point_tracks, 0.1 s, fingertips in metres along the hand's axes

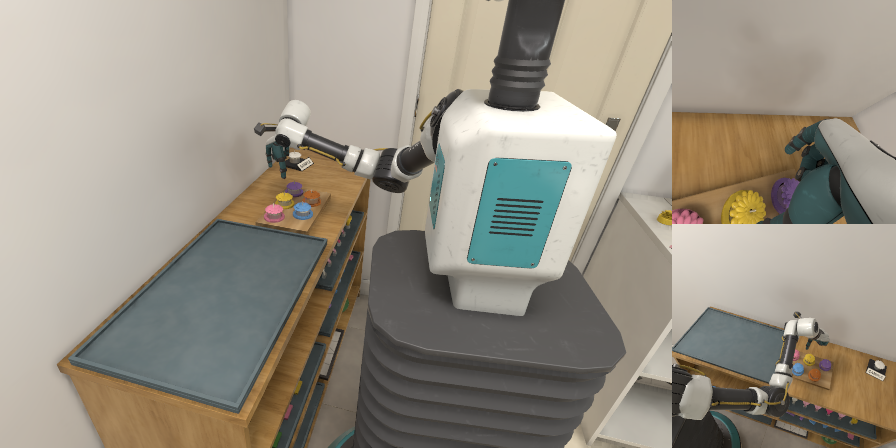R -191 -177 1243, -4 85 53, -55 -46 69, 55, tips 15 -1 125, 15 94 125, 6 44 74, -10 40 66, -21 39 59. Base. Camera 650, 4 -85 -52
0: (274.1, 131.6, 1.179)
1: (280.9, 172.2, 1.217)
2: (270.6, 163.7, 1.269)
3 thumb: (0.015, -0.001, 0.125)
4 index: (0.015, 0.094, 0.125)
5 middle: (0.006, 0.044, 0.074)
6 ring: (-0.010, 0.040, 0.066)
7 little: (-0.021, 0.039, 0.059)
base: (0.000, 0.000, 0.000)

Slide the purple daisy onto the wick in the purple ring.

0: (265.1, 125.9, 1.136)
1: (272.6, 168.2, 1.173)
2: (262.2, 159.7, 1.225)
7 little: (-0.021, 0.040, 0.059)
